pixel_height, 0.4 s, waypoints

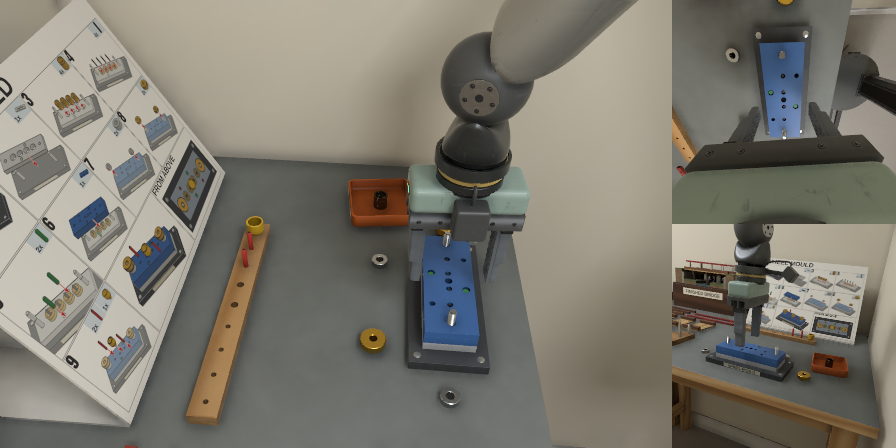R 127 462 476, -1 100 0, 100 1 -3, 70. Base. Camera 532, 0 64 77, 100 0 0

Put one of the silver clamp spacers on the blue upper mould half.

R457310082501466500460 B500500500
